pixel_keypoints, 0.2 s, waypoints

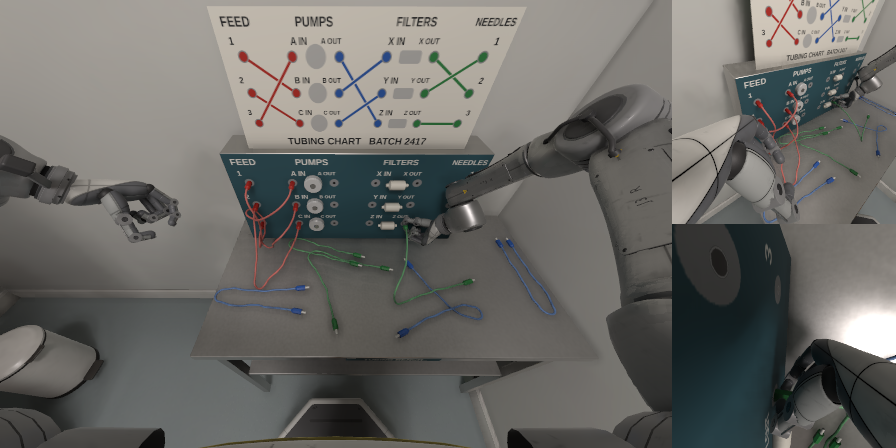R 248 7 825, -78 -21 58, 26 74 62, 2, tips 18 38 121, 19 63 123, 7 48 68, -11 46 60. L -357 13 464, 49 80 35, -34 55 -76, 16, tips 16 -28 122, 18 -74 123, 7 -47 80, -11 -43 72. Base. Head 0 46. Camera 685, 0 -69 -72

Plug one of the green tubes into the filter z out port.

R600515497566501501566504493t502523491i505476485m500500500r500501499 L281432504321515504337500504i499500500m500500500r500499499 B500500500 E498499
